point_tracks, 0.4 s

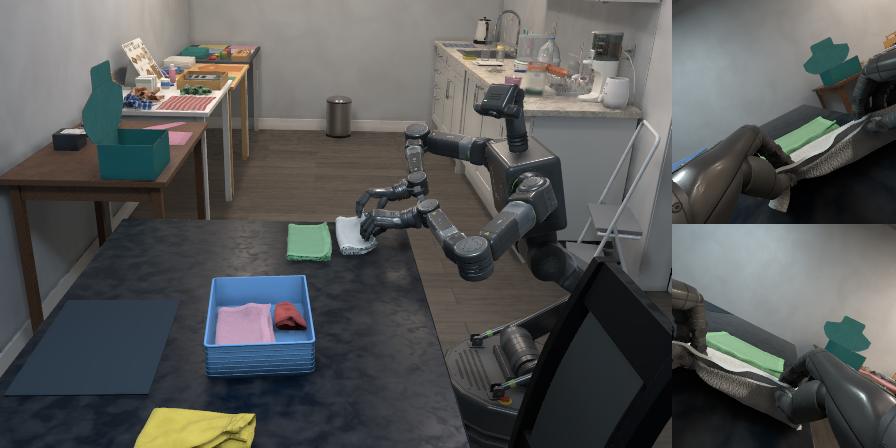R 96 -26 2281, -54 84 4, -82 -52 -22, 2, tips 17 43 122, 21 61 126, 4 59 126, -13 54 121, -28 55 110. L 100 33 2142, -55 65 53, 83 51 22, 3, tips 16 -35 126, 24 -51 126, 4 -54 126, -12 -46 121, -28 -49 109. Base. Camera 1632, 2 -93 -37
0: (382.2, 185.9, 2.276)
1: (365.6, 217.1, 2.283)
2: (360.4, 213.8, 2.278)
3: (0.017, 0.043, 0.122)
4: (0.021, 0.061, 0.126)
5: (0.004, 0.059, 0.126)
6: (-0.013, 0.054, 0.121)
7: (-0.028, 0.055, 0.110)
10: (388.2, 208.5, 2.079)
11: (369.1, 235.0, 2.145)
12: (363.3, 231.4, 2.140)
13: (0.016, -0.035, 0.126)
14: (0.024, -0.051, 0.126)
15: (0.004, -0.054, 0.126)
16: (-0.012, -0.046, 0.121)
17: (-0.028, -0.049, 0.109)
base: (0.000, 0.000, 0.000)

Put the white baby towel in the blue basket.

0: (375.5, 175.5, 2.262)
1: (359.5, 207.3, 2.270)
2: (354.6, 204.3, 2.266)
3: (0.018, 0.060, 0.114)
4: (0.020, 0.046, 0.121)
5: (0.004, 0.051, 0.122)
6: (-0.013, 0.053, 0.121)
10: (380.7, 196.7, 2.066)
11: (362.4, 224.2, 2.132)
12: (357.1, 221.1, 2.127)
13: (0.018, -0.066, 0.113)
14: (0.020, -0.035, 0.119)
15: (0.005, -0.044, 0.122)
16: (-0.012, -0.045, 0.120)
